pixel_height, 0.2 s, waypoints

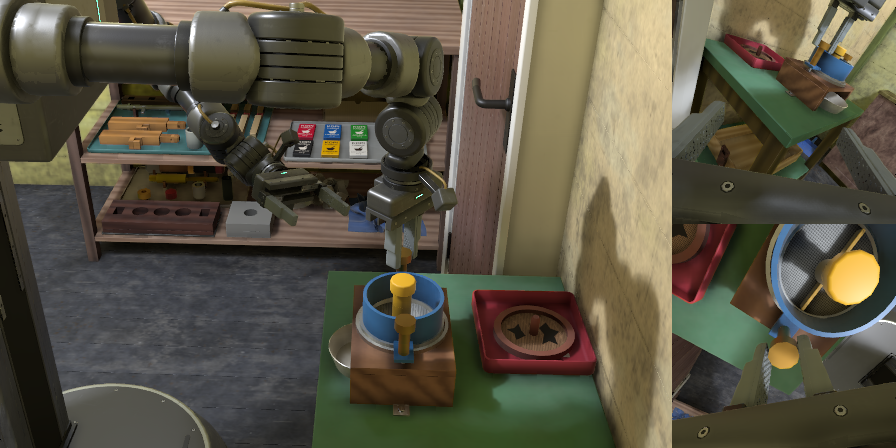R 97 661 990, 0 100 0, -70 0 -72, 27. L -31 732 1225, 63 9 -77, -74 -22 -64, 110. Camera 793, 0 52 85, 100 0 0

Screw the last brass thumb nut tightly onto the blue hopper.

R402253132499563500473 L317212061
